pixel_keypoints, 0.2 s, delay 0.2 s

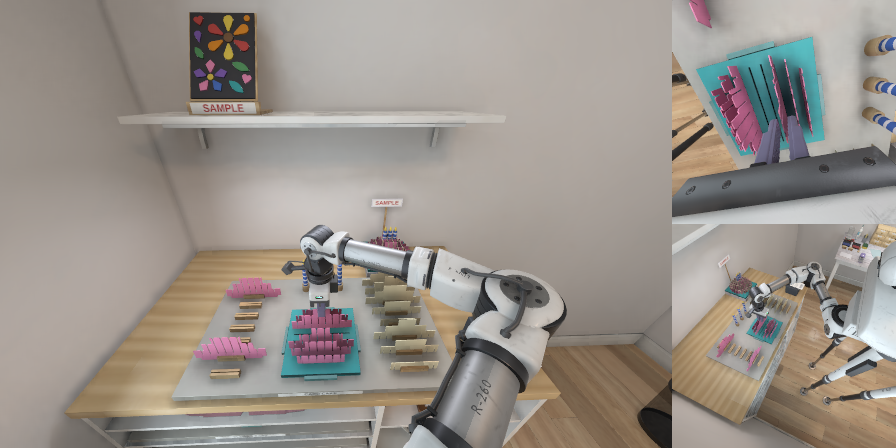R -40 237 623, 0 87 49, -2 -49 87, 12. Base. Camera 620, 0 -87 -49

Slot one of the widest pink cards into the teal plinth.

R464565442 B500500500
